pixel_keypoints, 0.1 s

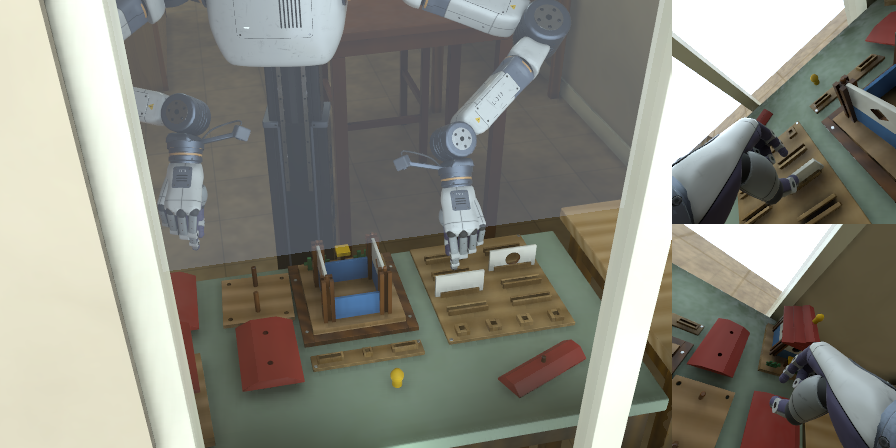R -253 24 1488, 4 82 58, -7 58 -81, 11, tips 15 28 125, 15 65 125, 6 43 74, -10 40 66, -21 39 59. L 225 63 1583, 3 82 57, -9 -57 82, 17, tips 15 -24 124, 15 -69 125, 6 -43 74, -10 -41 66, -22 -39 60. Base. Camera 1066, -4 -82 -57

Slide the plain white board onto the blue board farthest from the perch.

R352435500363513499360525502t500500500i500500500m500500500r500500500l500500499 L617483507611549508617569506t500500500i500500501m500500500r500500500l500500500 B500500500
